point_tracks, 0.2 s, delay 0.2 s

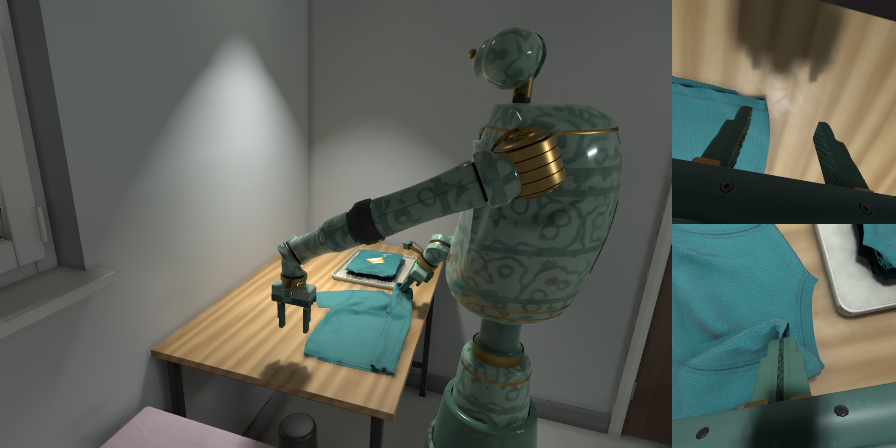R 234 217 1462, -47 68 57, 39 -42 82, 2. L -113 274 1147, -3 95 30, -94 -13 33, 60. Base. Camera 704, 2 -95 -30
0: (423.2, 264.2, 1.394)
1: (402.0, 287.7, 1.453)
2: (403.6, 284.2, 1.471)
10: (293.0, 283.8, 1.111)
11: (279.8, 321.1, 1.160)
12: (306.6, 327.3, 1.134)
base: (0.000, 0.000, 0.000)

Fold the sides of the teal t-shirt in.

0: (417.9, 265.1, 1.408)
1: (401.7, 292.1, 1.461)
2: (403.1, 289.0, 1.478)
10: (292.9, 283.8, 1.111)
11: (279.8, 321.2, 1.160)
12: (306.6, 327.3, 1.134)
